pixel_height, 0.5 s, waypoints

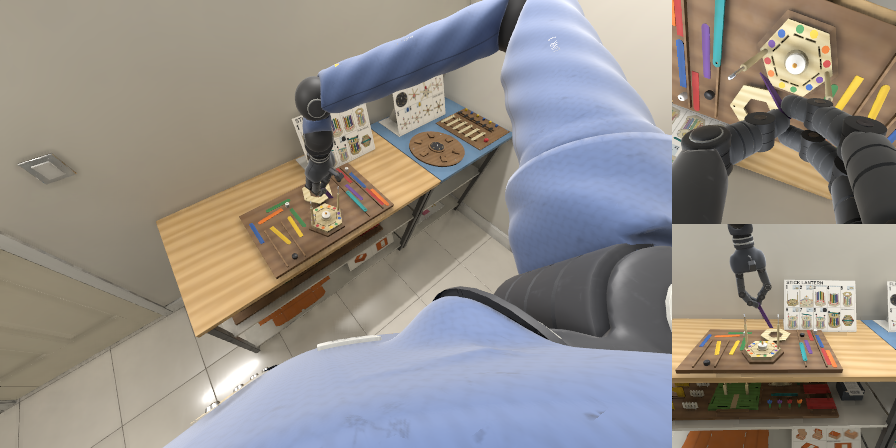R -53 627 598, -3 97 26, -65 18 -74, 0, tips 0 -6 176, 15 7 178, -15 5 177. Base. Head -20 55. Camera 879, 0 82 57, 100 0 0

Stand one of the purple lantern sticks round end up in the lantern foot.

R318190223495599532500t500509496i500492497m500493497 B500500500 E501500
